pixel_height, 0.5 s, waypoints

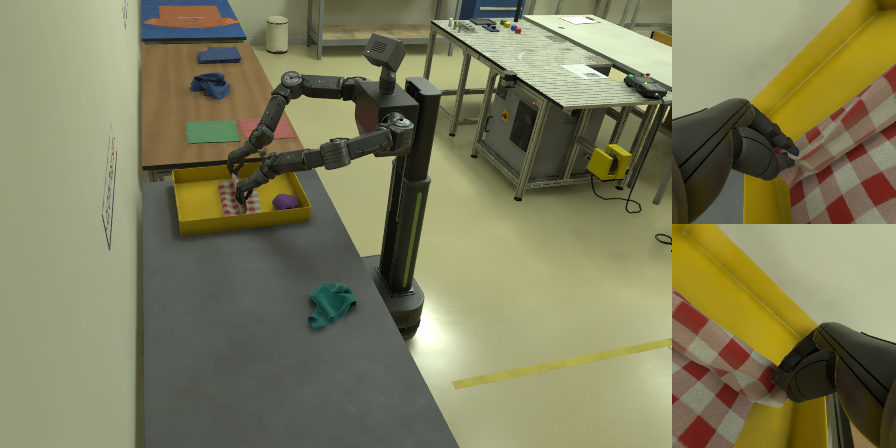R -354 1156 2051, -17 98 -5, -94 -18 -27, 0, tips 16 40 101, 14 50 104, 4 40 104, -10 41 102, -24 42 92. L -289 1156 1835, -17 98 -5, 94 18 28, 0, tips 9 -35 103, 18 -40 105, 1 -44 106, -10 -39 102, -23 -40 92. Base. Camera 1236, 4 56 83, 100 -6 0

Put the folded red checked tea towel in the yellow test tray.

R240172074501500496500t502524485i503483493m501491495r500501500l500502500 L249200075502500496500t508468481i496521488m503511493r500500500l500499500 B500500500
